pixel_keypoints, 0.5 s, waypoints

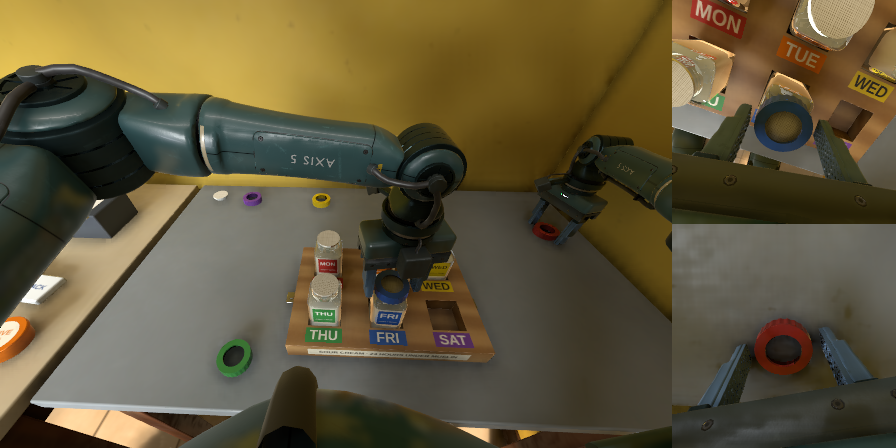R 538 13 637, -1 76 65, -23 -63 74, 70. L 87 95 387, 0 75 67, 99 -8 10, 65. Base. Head -8 41. Camera 444, 0 -75 -66

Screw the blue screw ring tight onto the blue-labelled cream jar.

R738447500 L570504502561560563548624432 B500500500
